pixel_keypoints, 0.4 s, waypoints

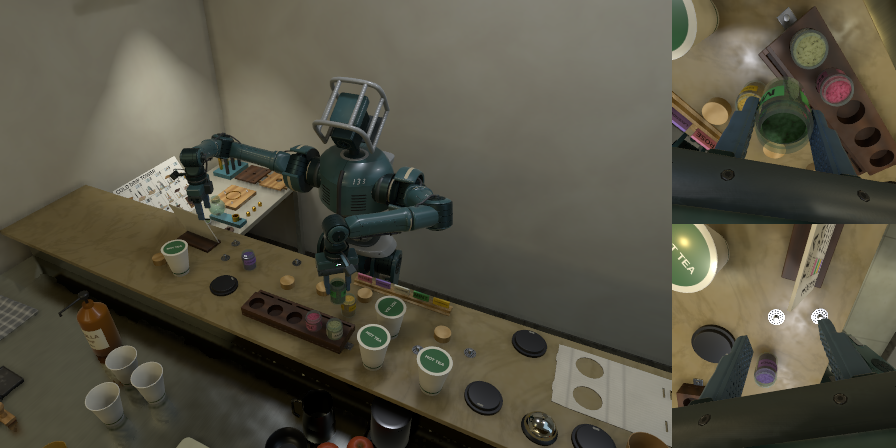R -463 -46 1577, 2 81 59, 4 -59 81, 64. L 5 182 1283, 3 81 59, -98 14 -14, 47. Base. Camera 1063, -2 -81 -58

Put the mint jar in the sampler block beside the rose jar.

R397464477400519477404497479 L454560530448607532467605526 B500500500
